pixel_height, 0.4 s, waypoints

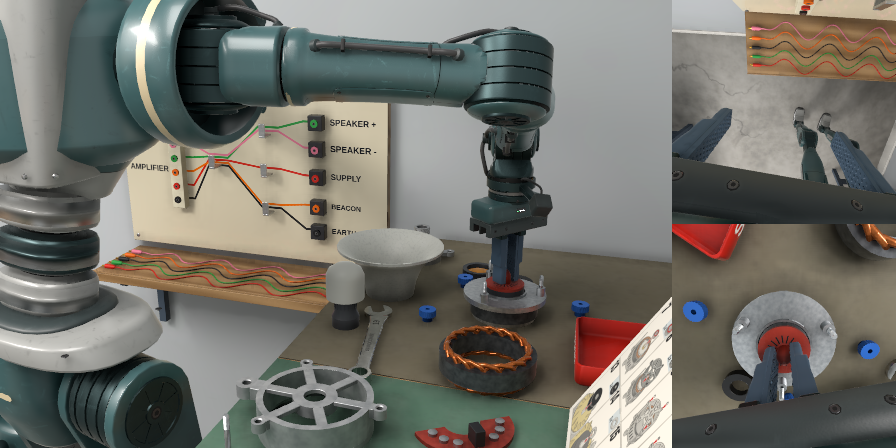R 253 410 1000, 1 100 0, -88 0 -48, 15. L -448 230 1414, 0 100 0, 86 0 -51, 110. Base. Camera 481, 0 31 95, 100 2 0

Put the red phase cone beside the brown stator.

R501256099500495500495 B500500500
